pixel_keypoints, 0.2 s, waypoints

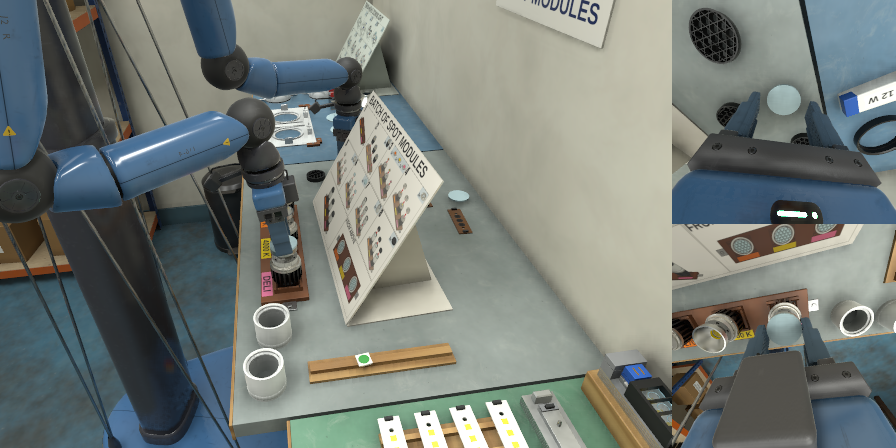R -96 27 859, 16 81 56, 15 54 -83, 48. L 36 -185 1301, 4 83 56, 40 -52 75, 64. Base. Camera 605, -4 -83 -56

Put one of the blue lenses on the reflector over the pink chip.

R430437501445508499447537504 L511334500 B500500500
